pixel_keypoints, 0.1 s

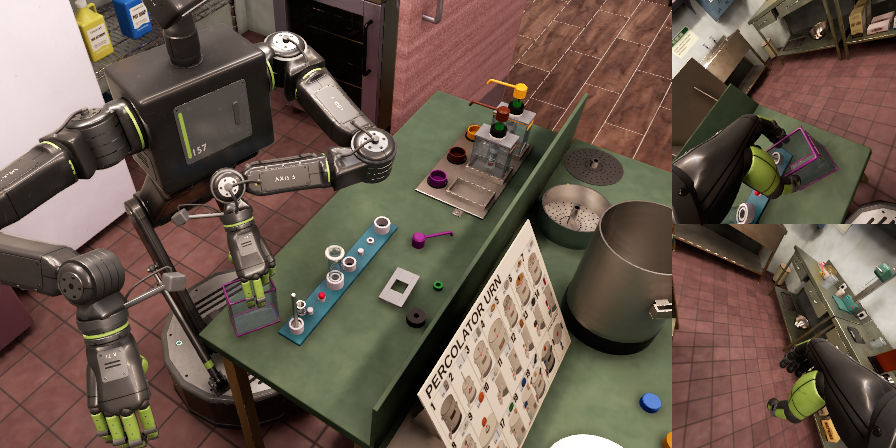R -275 273 848, 1 69 72, 30 69 -66, 50, tips 15 14 124, 21 79 125, 4 80 125, -12 80 122, -27 82 109. L -175 134 1185, 1 69 73, -41 -66 63, 50, tips 15 -14 124, 24 -79 125, 6 -79 125, -10 -40 59, -21 -39 53. Base. Camera 1066, -1 -69 -73

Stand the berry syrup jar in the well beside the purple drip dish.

R289716500309746502313815498t500501500i500500500m500500500r500501500l500500500 L403520475407566474416596481t501488499i499506499m500505499r500499499l500499499 B500500500
